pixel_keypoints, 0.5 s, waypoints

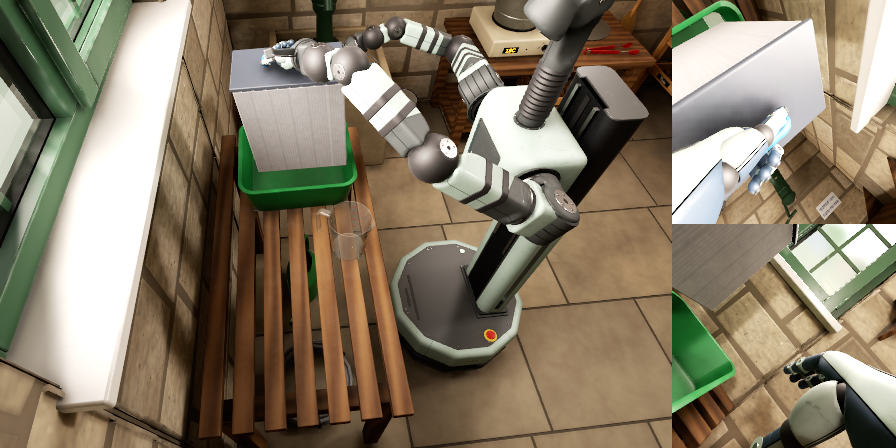R -51 -484 1332, -55 61 57, -78 -14 -61, 81, tips 12 -10 103, 18 89 104, 3 89 105, -11 90 102. L -130 -419 908, -43 -87 25, 16 -34 -93, 0, tips 57 -79 66, 19 -50 74, 4 -46 73, -10 -44 71. Camera 1041, 1 -58 -81

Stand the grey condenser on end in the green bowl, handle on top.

R504228499494283497472268502t500500500i500499500m500500500r500500500 L462272578442209577441218576t496499501i500502499m500500500r500500500
